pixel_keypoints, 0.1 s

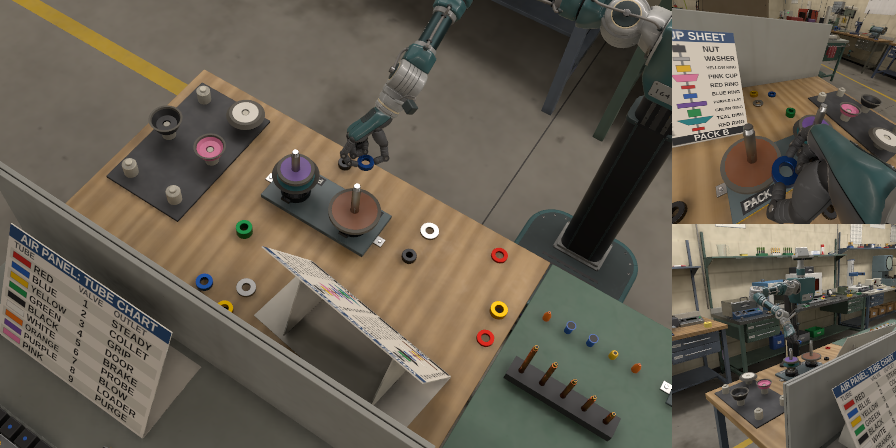R 69 -135 1856, 5 87 49, -98 12 -12, 21, tips 17 22 107, 17 71 108, 6 44 66, -10 42 58, -21 41 53. Base. Camera 2506, 4 -52 -85

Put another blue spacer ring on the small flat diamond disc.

R507328490512401489500401491t500503499i501495499m500499500r500500499l500501499 B500500500
